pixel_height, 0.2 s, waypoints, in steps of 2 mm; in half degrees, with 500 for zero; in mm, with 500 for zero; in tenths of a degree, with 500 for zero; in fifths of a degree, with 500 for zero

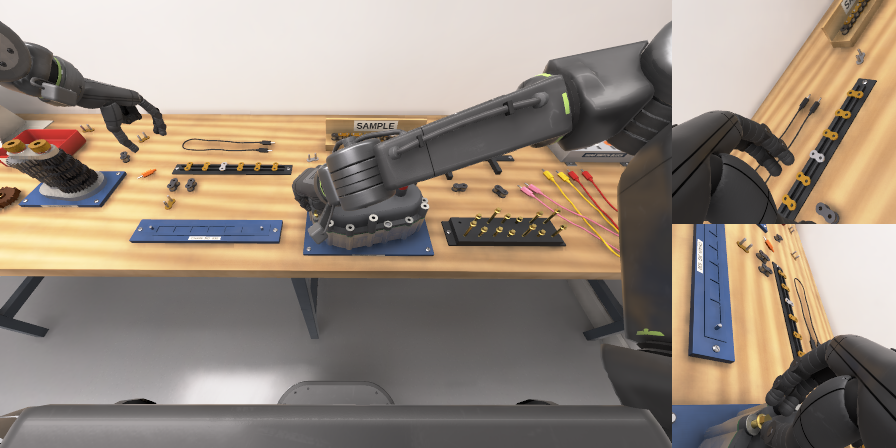R -40 364 314, 7 97 22, -75 -9 65, 11, tips 12 28 104, 20 51 105, 5 52 105, -9 35 48, -19 35 43. L -360 278 415, 1 100 0, -39 0 -92, 46, tips 13 -10 104, 20 -69 105, 5 -68 105, -8 -34 55, -18 -32 50. Base. Head 0 53. Camera 1349, 0 80 60, 100 0 0

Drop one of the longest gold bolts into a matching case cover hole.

R324200502498500503505t500498501i500503500m500502500r500500504l500499503 L145136535500500500501t500500500i500500500m500500500r500500500l500500500
